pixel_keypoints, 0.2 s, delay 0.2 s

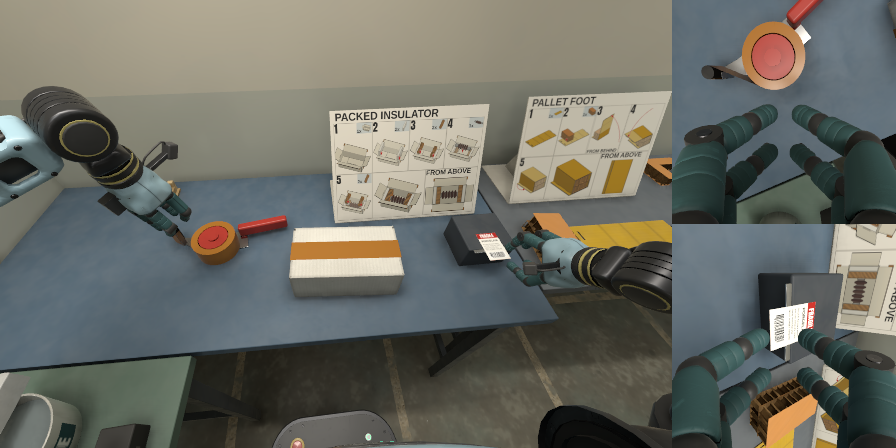R 384 66 547, -8 0 100, -10 -100 -1, 21, tips 19 -19 131, 19 19 131, -19 19 131, -19 -19 131. L -314 -7 500, -2 49 87, 89 40 -21, 10, tips 19 14 131, 19 -13 131, -19 -13 131, -19 13 131. Base. Head -6 50. Camera 1410, 0 -64 -77

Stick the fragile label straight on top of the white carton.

R728569548676570538674538538i500500500m500500500r500500500 L295433502t500501500i500500500m500500500r500501500 B500500500
